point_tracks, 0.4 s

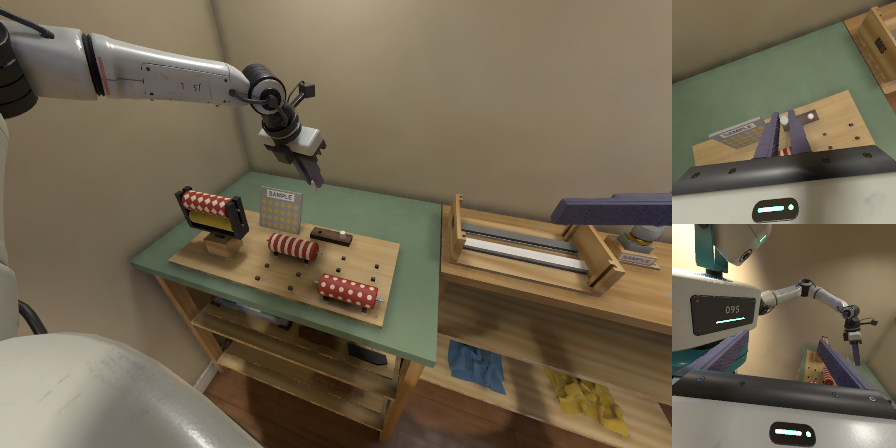R 208 36 179, -99 -1 13, 10 -68 73, 128. L -54 -111 638, 25 42 87, 86 32 -40, 16. Camera 509, 0 -79 -62
0: (839.2, 280.2, 0.164)
1: (740.7, 396.6, 0.125)
2: (568.8, 207.5, 0.233)
10: (294.9, 146.7, 0.533)
11: (319.6, 180.9, 0.631)
12: (307.7, 177.2, 0.645)

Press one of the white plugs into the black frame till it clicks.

0: (839.4, 279.8, 0.164)
1: (740.2, 396.2, 0.125)
2: (568.6, 207.2, 0.233)
10: (258.7, 133.2, 0.505)
11: (284.0, 168.9, 0.611)
12: (276.6, 167.6, 0.617)
